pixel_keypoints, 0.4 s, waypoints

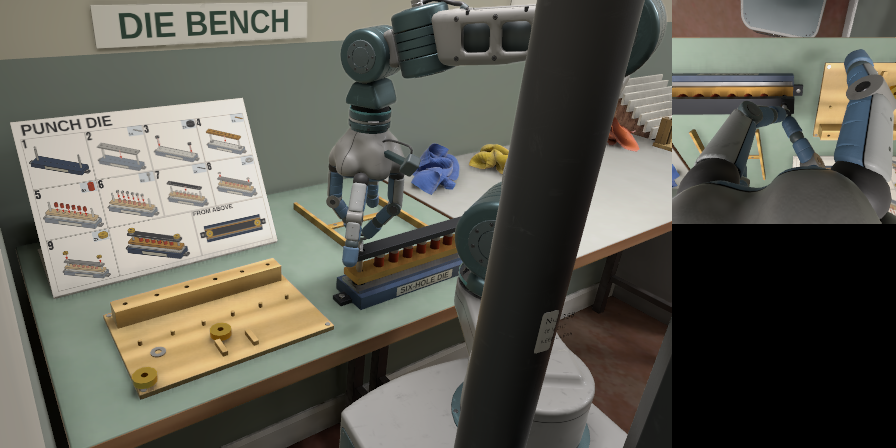R 41 5 866, -4 89 45, -98 -13 17, 0, tips 0 -9 157, 102 0 153, 0 10 157, -103 0 154. Base. Camera 514, 4 -89 -44

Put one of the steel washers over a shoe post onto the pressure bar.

R529405505t500505498i500500500m500492496r500500500 B500500500
